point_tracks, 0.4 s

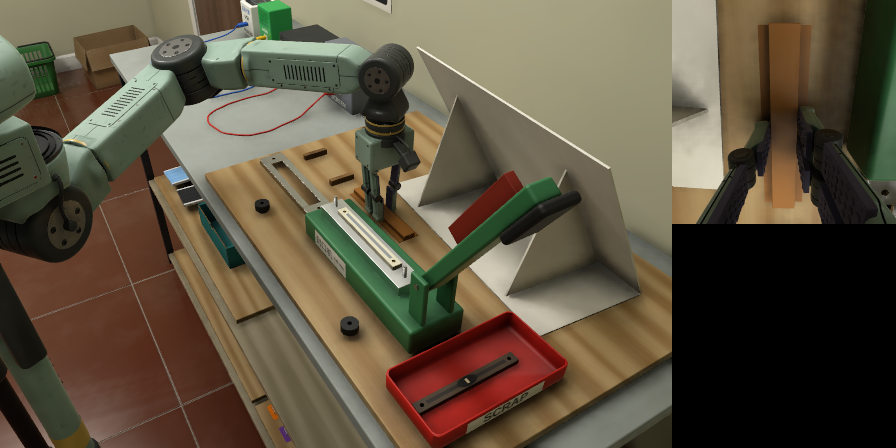R 82 -35 1026, 3 79 61, -87 32 -37, 22. Camera 638, -3 -79 -61
0: (383.3, 143.8, 0.953)
1: (391.6, 199.7, 1.034)
2: (371.7, 206.8, 1.019)

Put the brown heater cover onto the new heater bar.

0: (383.8, 137.4, 0.942)
1: (391.2, 194.7, 1.023)
2: (373.0, 201.2, 1.009)
